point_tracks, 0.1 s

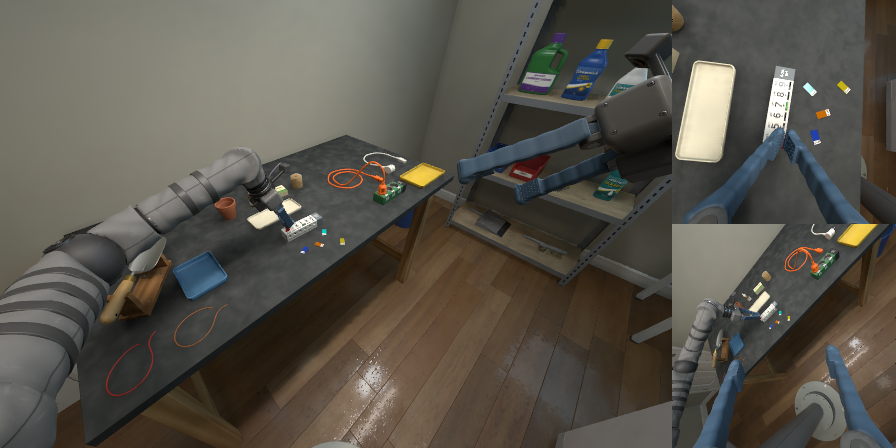R 237 -60 347, -46 23 86, 89 17 43, 124. L -156 -5 768, 28 55 79, 65 50 -58, 0. Camera 1435, 0 -76 -65
0: (618.6, 138.4, 0.244)
1: (464.8, 169.1, 0.316)
2: (523.3, 193.0, 0.378)
10: (268.4, 197.9, 0.674)
11: (288.6, 222.9, 0.762)
12: (285.2, 219.8, 0.774)

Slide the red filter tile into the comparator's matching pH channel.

0: (618.7, 138.5, 0.244)
1: (464.9, 169.1, 0.316)
2: (523.3, 193.0, 0.378)
10: (268.6, 198.4, 0.675)
11: (288.7, 223.3, 0.764)
12: (285.4, 220.3, 0.775)
